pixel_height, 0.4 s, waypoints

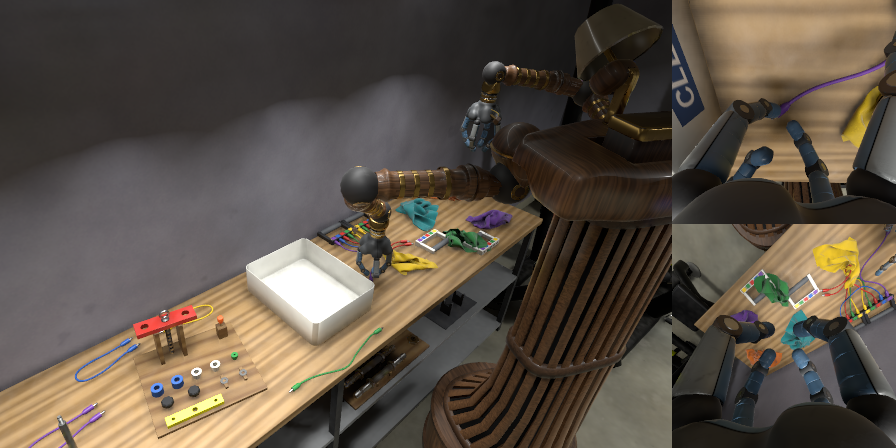R 597 684 1682, 0 100 0, -79 0 62, 44, tips 0 -32 178, 31 0 179, 0 31 178, -32 0 179. L 204 1127 1409, 0 100 0, -3 0 100, 163, tips 0 148 155, 19 0 179, 0 -34 132, -19 0 179. Base. Camera 1170, 3 54 84, 100 -5 0

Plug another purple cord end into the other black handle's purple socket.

R476144486500500500501t500500500i500500500m500500500r500500500 L370275018500499500501t500500500i500500500m500500500r500500500 B500500500
